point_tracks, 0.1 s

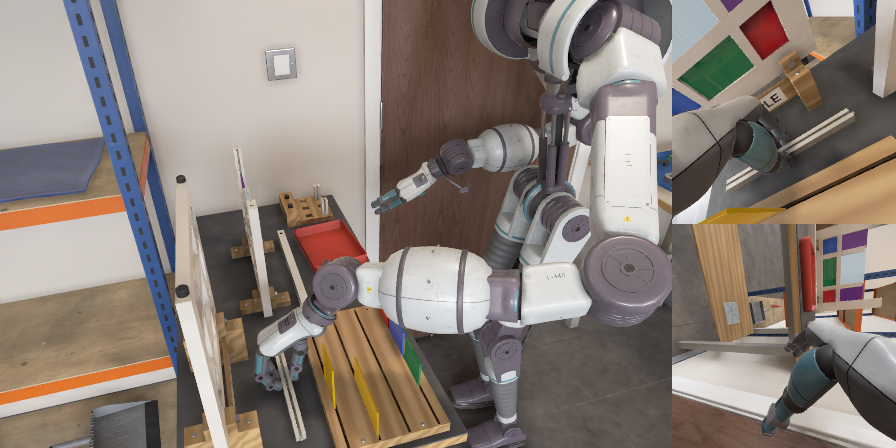R 189 -75 1615, -42 29 86, -78 37 -51, 119, tips 21 -14 152, 30 130 154, 6 130 154. L -100 300 992, 4 85 53, 96 -17 21, 13, tips 21 -45 155, 30 -78 156, 6 -78 156. Base. Camera 774, -4 -85 -53
0: (413.5, 186.8, 1.512)
1: (408.0, 192.9, 1.650)
2: (377.3, 207.4, 1.580)
3: (0.021, -0.014, 0.152)
4: (0.030, 0.130, 0.154)
5: (0.006, 0.130, 0.154)
10: (279.4, 328.6, 0.929)
11: (293.2, 370.6, 0.995)
12: (277.2, 374.4, 0.989)
13: (0.021, -0.045, 0.155)
14: (0.030, -0.078, 0.156)
15: (0.006, -0.078, 0.156)
base: (0.000, 0.000, 0.000)

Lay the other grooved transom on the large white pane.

0: (413.4, 186.8, 1.512)
1: (407.9, 192.8, 1.650)
2: (377.2, 207.4, 1.579)
5: (0.006, 0.130, 0.155)
10: (278.7, 323.5, 0.922)
11: (289.6, 366.8, 0.988)
12: (279.8, 369.2, 0.984)
13: (0.022, -0.075, 0.143)
14: (0.030, -0.061, 0.150)
15: (0.006, -0.062, 0.150)
